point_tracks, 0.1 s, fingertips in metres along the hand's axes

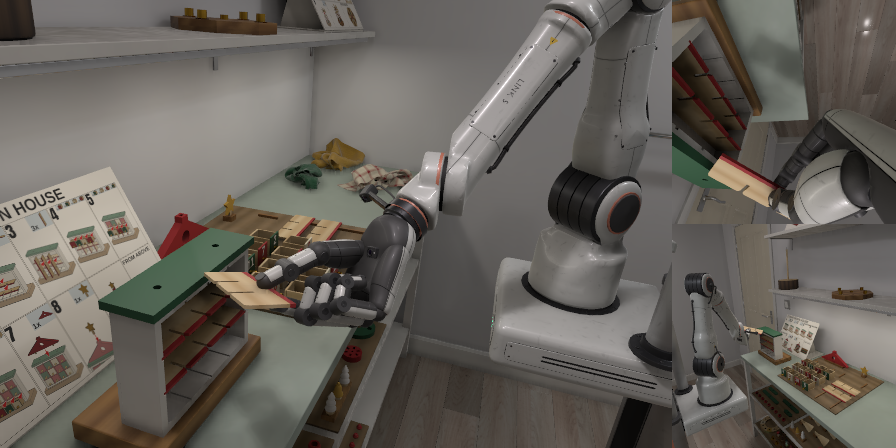R -80 80 632, -86 2 -50, -1 100 6, 0, tips 21 57 176, 23 76 178, 9 64 89, -14 60 80, -31 59 72. Base. Camera 1427, 7 -92 -38
0: (352.9, 280.5, 0.693)
1: (270.2, 280.0, 0.632)
2: (270.2, 296.2, 0.633)
3 thumb: (0.021, 0.057, 0.176)
4 index: (0.023, 0.076, 0.178)
5 middle: (0.009, 0.064, 0.089)
6 ring: (-0.014, 0.060, 0.080)
7 little: (-0.031, 0.059, 0.072)
base: (0.000, 0.000, 0.000)

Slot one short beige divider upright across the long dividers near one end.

0: (356.4, 308.2, 0.678)
1: (269.4, 303.8, 0.627)
2: (269.9, 320.5, 0.623)
3 thumb: (0.023, 0.074, 0.170)
4 index: (0.026, 0.060, 0.172)
6 ring: (-0.014, 0.061, 0.079)
